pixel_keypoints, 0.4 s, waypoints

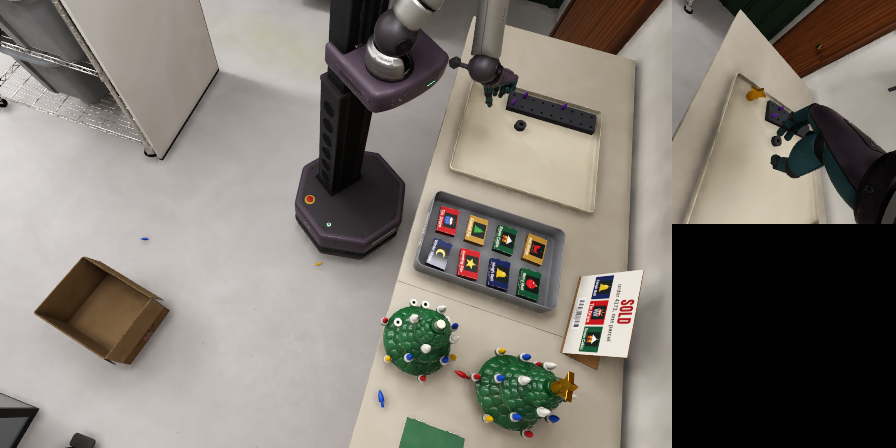R 487 -388 1252, 24 50 83, 62 -74 27, 31, tips 15 23 125, 23 69 126, 6 70 125, -10 40 66, -22 39 60. Base. Camera 1953, 5 -41 -91

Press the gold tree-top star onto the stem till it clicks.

R661230603658283593659267597t500500500i500500500m500500500r500500500l500500500 B500500500
